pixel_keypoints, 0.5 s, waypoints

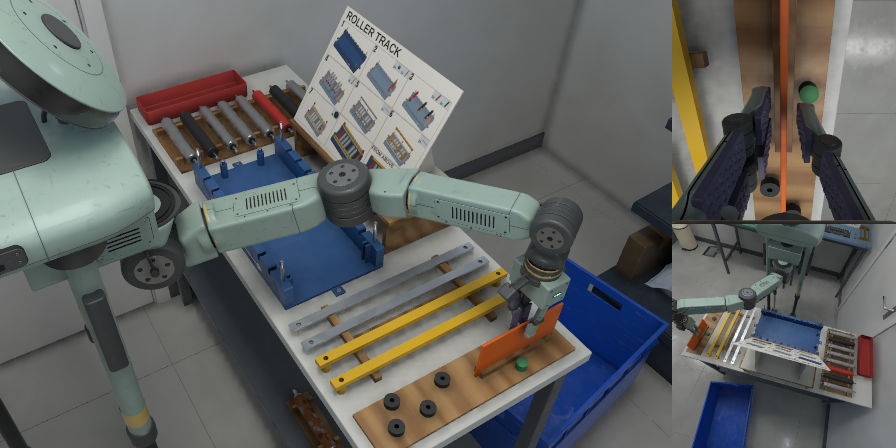R 344 181 1233, -1 73 69, 52 59 -62, 20. Base. Camera 1076, 1 -73 -68

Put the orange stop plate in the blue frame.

R699586506678641505693663505 B500500500
